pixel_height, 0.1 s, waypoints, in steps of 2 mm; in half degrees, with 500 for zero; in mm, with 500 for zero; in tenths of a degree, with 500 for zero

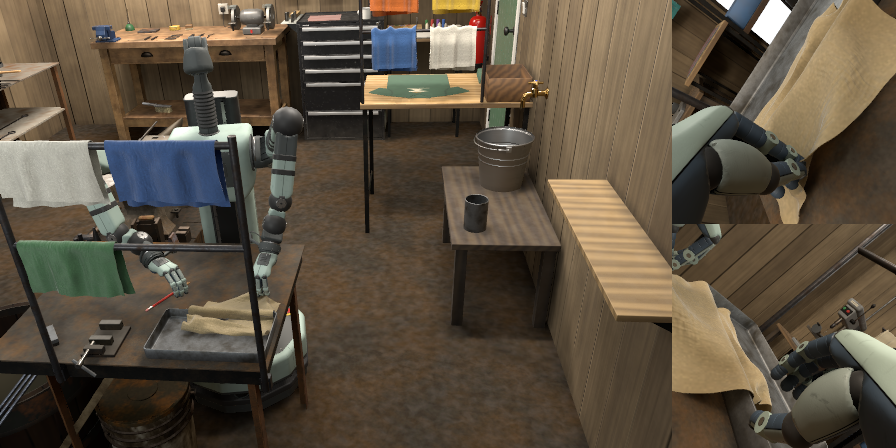R -481 933 1360, 38 84 -38, 57 -54 -62, 30, tips 12 18 104, 18 61 105, 3 61 105, -10 61 102. L -261 964 1389, -3 99 -11, 28 11 95, 0, tips 15 -40 104, 18 -46 106, 5 -36 104, -10 -38 102. Base. Camera 1724, -2 47 88, 100 4 0

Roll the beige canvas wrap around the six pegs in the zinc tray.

R187299381487486487506t500497500i500502500m500503500r500502500 L260291379501500500500t502474486i498521490m500506496r500500500 B500500500
